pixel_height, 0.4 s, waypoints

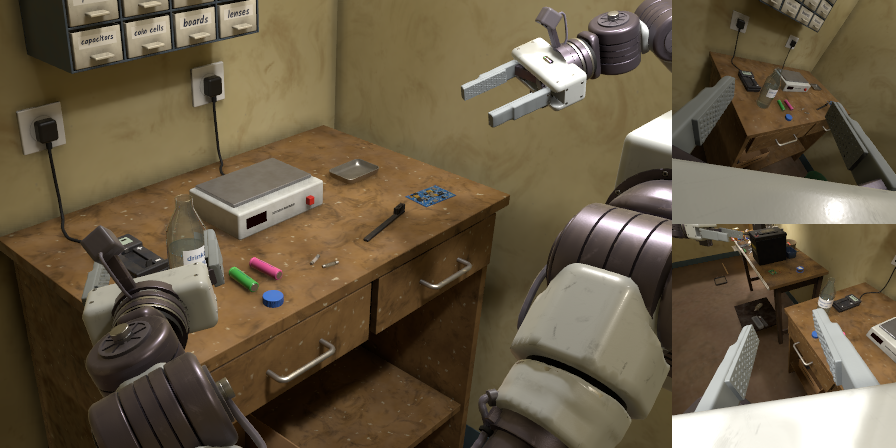R 208 369 1055, -88 32 -35, -43 -23 88, 60. L -174 423 713, -17 11 98, 96 -21 19, 104. Camera 721, 1 47 88, 100 -3 0

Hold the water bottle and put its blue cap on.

R391164255492523456500 L176262224493499508500
